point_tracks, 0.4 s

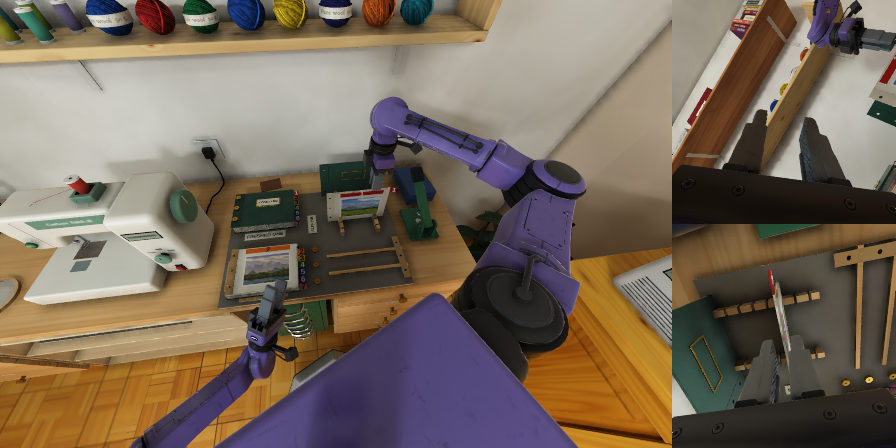R 122 -126 690, 0 59 81, 13 80 -59, 16. L -143 153 535, 27 -94 -18, 27 -11 96, 36. Base. Head -31 54. Camera 1425, 0 -59 -81
0: (381.2, 148.7, 0.593)
1: (373.2, 178.2, 0.700)
2: (376.0, 186.3, 0.679)
10: (264.4, 330.0, 0.557)
11: (281.0, 282.7, 0.561)
12: (268.7, 291.5, 0.508)
base: (0.000, 0.000, 0.000)
head: (-0.546, 0.939)

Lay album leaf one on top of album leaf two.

0: (379.5, 158.7, 0.617)
1: (372.0, 185.7, 0.724)
2: (374.6, 193.8, 0.703)
10: (264.4, 330.0, 0.557)
11: (281.0, 282.6, 0.561)
12: (268.7, 291.5, 0.508)
